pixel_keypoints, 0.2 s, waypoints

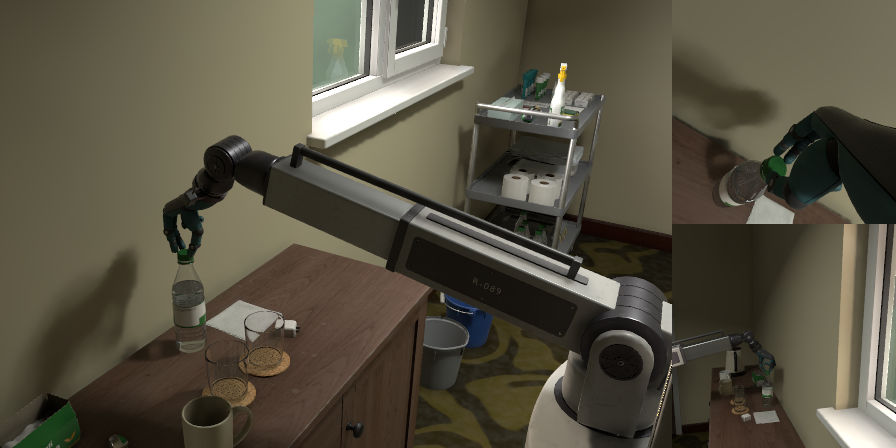R -295 46 1312, -2 91 40, -84 -24 50, 20, tips 17 30 122, 24 65 122, 6 64 122, -8 30 72, -17 31 63. Camera 806, 3 -92 -40

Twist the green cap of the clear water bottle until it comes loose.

R345451501355537507344534497t498507498i500498500m500498499r500499497l501500500
